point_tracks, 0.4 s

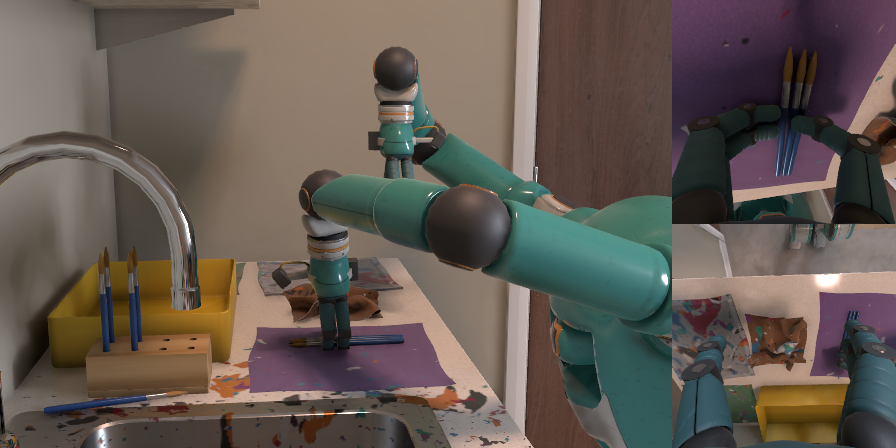R 102 -25 1407, 1 98 18, 11 18 -98, 126, tips 0 -75 146, 12 74 147, -12 74 147. L -5 178 1246, 4 93 36, -14 -35 93, 11, tips 0 16 130, 12 -11 130, -12 -13 131. Base. Camera 412, -1 -98 -18
0: (394.9, 137.3, 1.385)
1: (387.6, 201.5, 1.478)
2: (403.1, 215.6, 1.336)
3: (0.000, -0.075, 0.146)
4: (0.012, 0.074, 0.147)
5: (-0.012, 0.074, 0.147)
10: (328.3, 268.5, 1.203)
11: (330.5, 336.4, 1.261)
12: (333.3, 346.3, 1.232)
13: (0.000, 0.016, 0.130)
14: (0.012, -0.011, 0.130)
15: (-0.012, -0.013, 0.131)
base: (0.000, 0.000, 0.000)

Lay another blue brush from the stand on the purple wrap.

0: (394.9, 137.3, 1.385)
1: (387.6, 201.5, 1.478)
2: (403.1, 215.6, 1.335)
10: (328.3, 268.4, 1.203)
11: (330.2, 335.0, 1.265)
12: (333.7, 347.6, 1.228)
13: (0.000, 0.018, 0.129)
14: (0.012, -0.017, 0.131)
15: (-0.012, -0.018, 0.130)
